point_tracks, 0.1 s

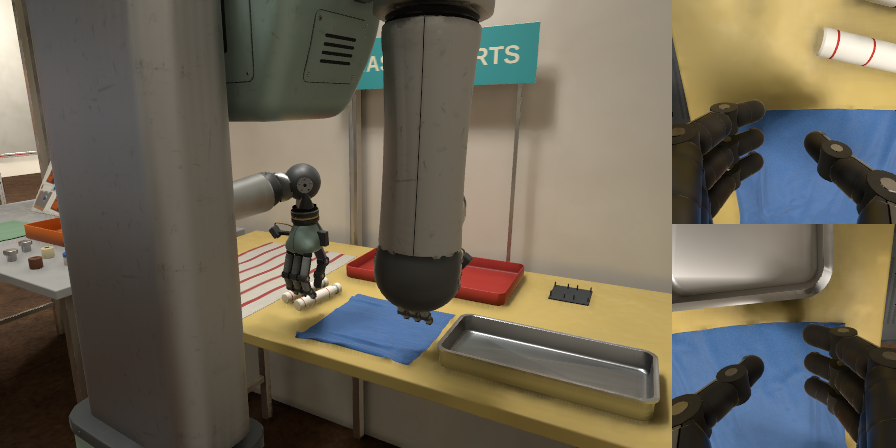R 167 163 936, 6 95 30, -56 28 -78, 30, tips 0 -25 145, 23 23 147, 0 23 147, -23 23 146. L -56 136 1071, 6 96 29, 56 -27 78, 30, tips 0 25 145, 23 -23 147, 0 -23 146, -23 -23 147. Base. Camera 1281, -2 -97 -24
0: (421.0, 249.3, 0.900)
1: (427.0, 302.2, 0.955)
2: (416.2, 313.0, 0.916)
3: (0.000, -0.025, 0.145)
4: (0.023, 0.023, 0.147)
5: (0.000, 0.023, 0.147)
6: (-0.023, 0.023, 0.146)
10: (305.6, 232.8, 1.036)
11: (316.4, 280.3, 1.090)
12: (302.8, 288.6, 1.051)
13: (0.000, 0.025, 0.145)
14: (0.023, -0.023, 0.147)
15: (0.000, -0.023, 0.146)
16: (-0.023, -0.023, 0.147)
base: (0.000, 0.000, 0.000)

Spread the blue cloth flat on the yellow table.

0: (420.2, 249.1, 0.897)
1: (426.3, 302.1, 0.953)
2: (415.4, 313.0, 0.914)
6: (-0.023, 0.022, 0.146)
10: (304.7, 232.7, 1.034)
11: (315.8, 280.1, 1.088)
12: (301.8, 288.7, 1.048)
14: (0.023, -0.023, 0.146)
15: (0.000, -0.024, 0.146)
base: (0.028, 0.000, 0.001)
